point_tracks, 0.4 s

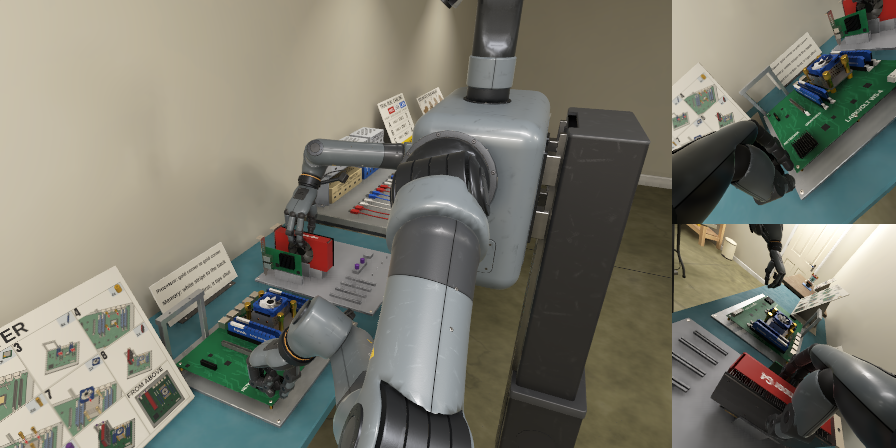R -88 33 1304, 0 90 43, -48 37 -79, 45, tips 17 16 124, 26 78 125, 6 77 125, -13 41 66. L -104 298 851, 0 90 43, 85 22 -48, 4, tips 16 -36 123, 24 -57 125, 6 -57 124, -13 -41 67. Base. Camera 702, 0 -90 -43
0: (301.8, 194.9, 1.253)
1: (309.5, 230.5, 1.329)
2: (296.9, 239.7, 1.278)
3: (0.017, 0.016, 0.124)
4: (0.026, 0.078, 0.125)
5: (0.006, 0.077, 0.125)
6: (-0.013, 0.041, 0.066)
10: (274.0, 334.0, 0.799)
11: (283.2, 389.7, 0.845)
12: (272.7, 384.5, 0.856)
13: (0.016, -0.036, 0.123)
14: (0.024, -0.057, 0.125)
15: (0.006, -0.057, 0.124)
16: (-0.013, -0.041, 0.067)
base: (0.000, 0.000, 0.000)

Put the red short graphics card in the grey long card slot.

0: (301.8, 194.9, 1.253)
1: (307.3, 232.1, 1.320)
2: (299.2, 238.0, 1.287)
3: (0.018, 0.038, 0.118)
4: (0.025, 0.062, 0.122)
5: (0.006, 0.064, 0.121)
6: (-0.013, 0.041, 0.064)
10: (274.0, 334.0, 0.799)
11: (283.3, 389.7, 0.845)
12: (272.7, 384.4, 0.856)
